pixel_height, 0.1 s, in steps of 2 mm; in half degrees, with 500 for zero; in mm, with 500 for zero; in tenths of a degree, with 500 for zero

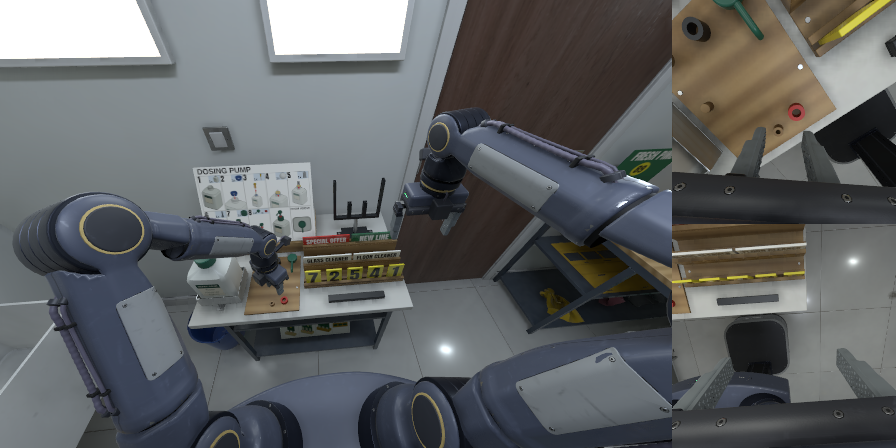R 191 372 347, 0 100 0, 99 0 11, 110. L -197 655 365, -1 100 -1, 81 0 -59, 38. Base. Camera 1552, 0 71 70, 100 0 0

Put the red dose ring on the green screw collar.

R419230590 L280292432500490499500 B500500500
